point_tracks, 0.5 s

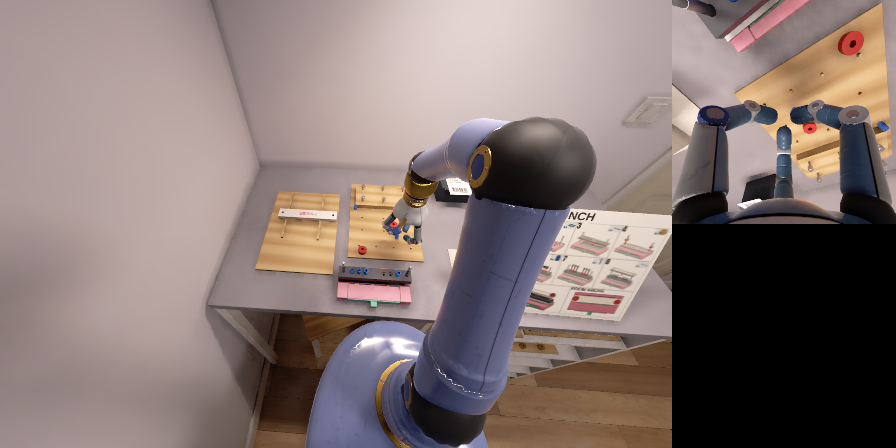R 198 32 759, -1 62 78, -44 -70 56, 17, tips 0 -17 133, 14 8 133, -14 8 133. Base. Head 5 52. Camera 704, 0 -62 -78
0: (410.8, 206.7, 0.665)
1: (404.9, 238.3, 0.748)
2: (397.6, 229.3, 0.769)
3: (0.000, -0.017, 0.133)
4: (0.014, 0.008, 0.133)
5: (-0.014, 0.008, 0.133)
base: (0.000, 0.000, 0.000)
head: (0.079, 0.902)

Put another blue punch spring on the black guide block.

0: (408.5, 203.7, 0.719)
1: (403.2, 233.2, 0.803)
2: (396.5, 224.8, 0.824)
3: (0.000, -0.016, 0.133)
4: (0.015, 0.008, 0.133)
5: (-0.014, 0.009, 0.133)
head: (0.079, 0.900)
